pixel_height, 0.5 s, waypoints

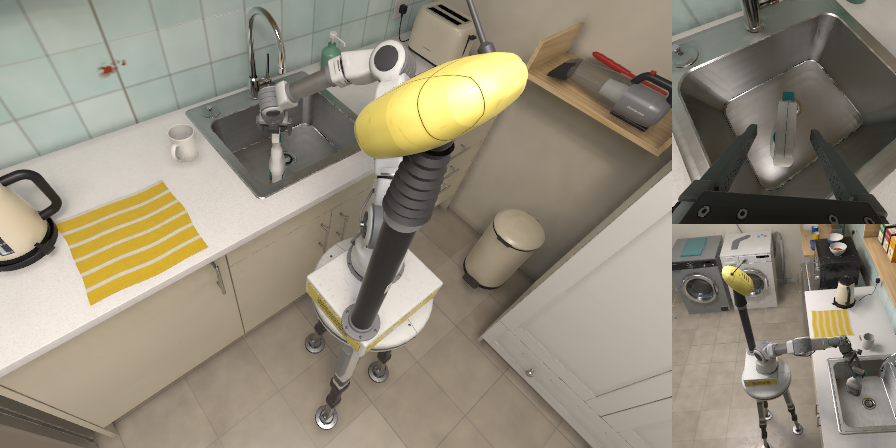R -112 831 989, -2 85 52, 100 0 4, 77. Camera 906, 8 80 60, 99 -10 0

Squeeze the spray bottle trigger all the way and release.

R275124120515474503503
